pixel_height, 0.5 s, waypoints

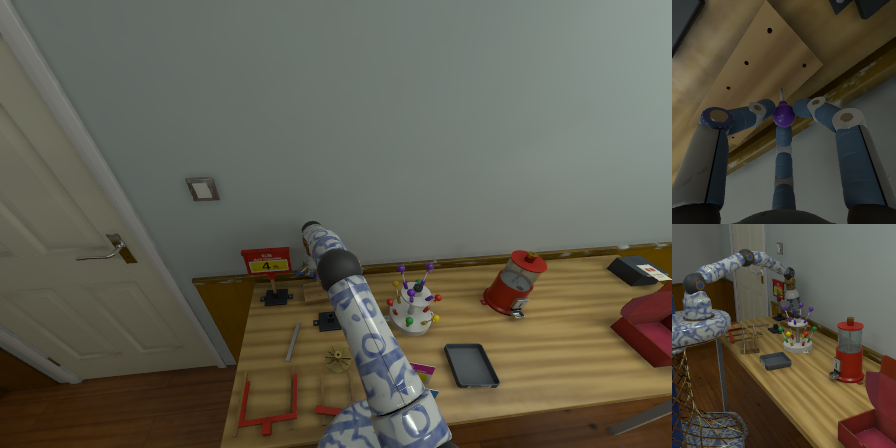R -79 753 667, 0 99 12, -42 -11 90, 22, tips 0 -19 146, 16 10 146, -17 10 147. Base. Camera 846, 0 59 80, 100 0 0

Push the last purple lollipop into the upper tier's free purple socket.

R315270114500500500481t500514493i482490490m518490490 B500500500
